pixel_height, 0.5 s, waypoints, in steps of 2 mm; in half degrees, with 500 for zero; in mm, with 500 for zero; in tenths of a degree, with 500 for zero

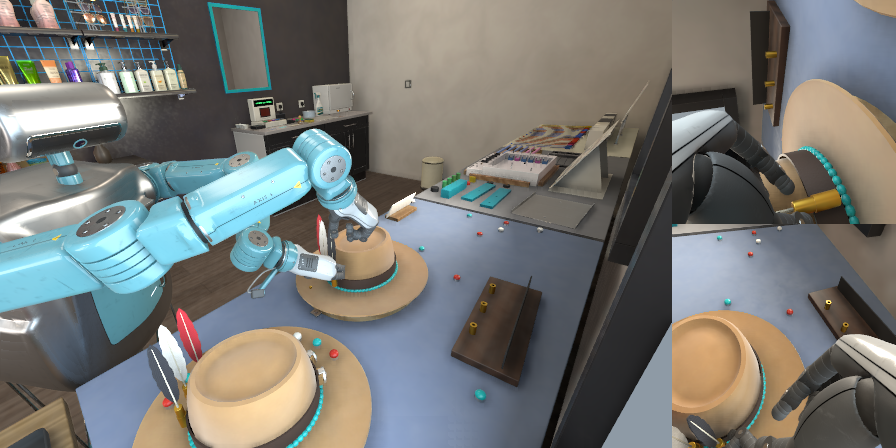R -2 291 546, -37 81 45, 93 35 13, 9, tips 16 30 124, 16 64 125, 7 44 74. L -34 429 609, 28 65 71, -94 4 33, 9, tips 15 -30 124, 15 -66 125, 7 -43 74. Base. Camera 1320, -3 44 90, 100 6 0

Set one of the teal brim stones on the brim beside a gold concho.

R343234514500500500501t500501500i500500500m500500500 L326271456500500500499t500500500i500501500m500500500 B500500500
